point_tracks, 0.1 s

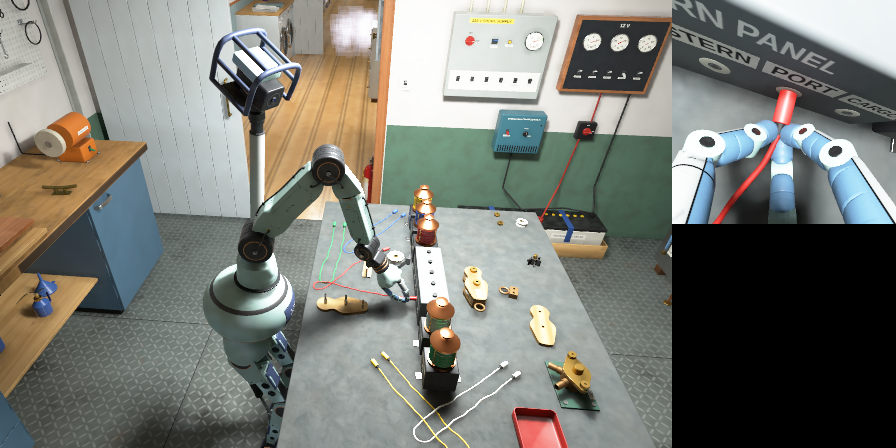R 252 270 1644, 58 75 32, -26 54 -80, 0, tips 0 -14 146, 4 2 149, -5 1 149. Base. Camera 1196, 1 -82 -57
0: (386.4, 273.3, 1.606)
1: (404.4, 295.0, 1.652)
2: (403.7, 298.7, 1.636)
3: (0.000, -0.014, 0.146)
4: (0.004, 0.002, 0.149)
5: (-0.005, 0.001, 0.149)
base: (0.000, 0.000, 0.000)

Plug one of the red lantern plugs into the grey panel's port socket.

0: (389.4, 274.0, 1.605)
1: (408.0, 294.0, 1.658)
2: (406.6, 300.9, 1.628)
3: (0.000, 0.002, 0.138)
4: (-0.021, -0.013, 0.129)
5: (0.021, -0.012, 0.129)
